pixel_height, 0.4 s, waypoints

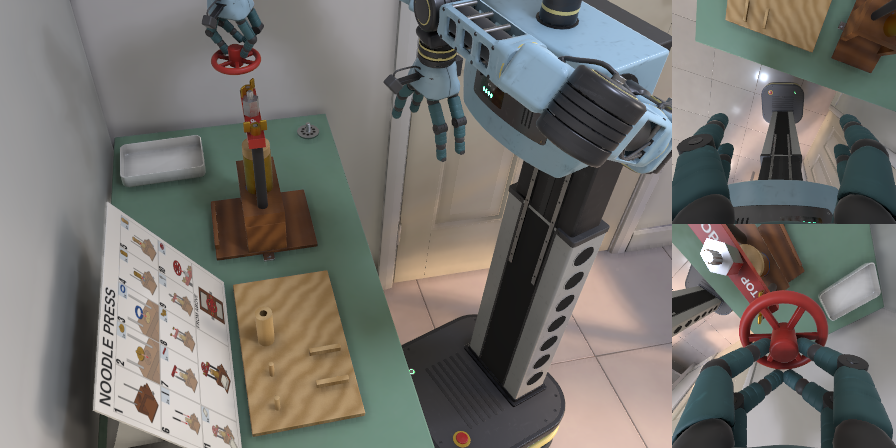R -190 683 1192, 6 98 17, -94 0 35, 22, tips 19 -19 130, 19 19 131, -19 6 126, -19 -7 126. L 159 671 899, 0 100 0, -49 0 87, 112, tips 19 66 131, 19 -66 131, -19 -66 131, -19 66 131. Base. Camera 1083, 1 71 71, 100 -1 0

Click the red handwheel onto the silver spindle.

R252058415500497500485t500511496i500482493m500495498r500505498 L427128412500500500500 B500500500
